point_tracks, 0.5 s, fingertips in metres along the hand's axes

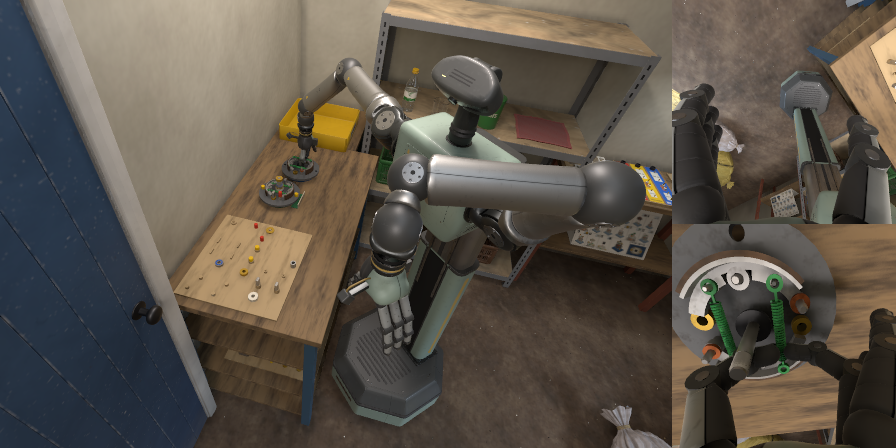R -148 -315 1839, -6 67 74, 25 -71 66, 3, tips 0 -13 128, 23 87 141, 0 7 130, -23 87 141. L 75 171 733, -8 71 70, -52 -63 58, 126, tips 0 76 145, 23 -74 147, 0 -74 147, -23 -74 147. Base. Camera 1135, 8 -71 -70
0: (304.8, 138.0, 1.751)
1: (304.0, 159.9, 1.832)
2: (305.4, 157.2, 1.847)
3 thumb: (0.000, -0.013, 0.128)
4 index: (0.023, 0.087, 0.141)
5 middle: (0.000, 0.007, 0.130)
6 ring: (-0.023, 0.087, 0.141)
10: (383.6, 272.6, 0.649)
11: (353.0, 283.8, 0.775)
12: (396.3, 341.2, 0.690)
13 thumb: (0.000, 0.076, 0.145)
14 index: (0.023, -0.074, 0.147)
15 middle: (0.000, -0.074, 0.147)
16 ring: (-0.023, -0.074, 0.147)
base: (0.000, 0.000, 0.000)

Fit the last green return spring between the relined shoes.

0: (304.8, 139.1, 1.754)
1: (304.1, 160.8, 1.836)
2: (305.4, 158.3, 1.849)
3 thumb: (0.000, -0.010, 0.127)
4 index: (0.023, 0.086, 0.142)
5 middle: (0.000, 0.003, 0.128)
6 ring: (-0.023, 0.092, 0.138)
10: (383.8, 272.7, 0.649)
11: (353.1, 283.7, 0.775)
12: (396.4, 341.3, 0.690)
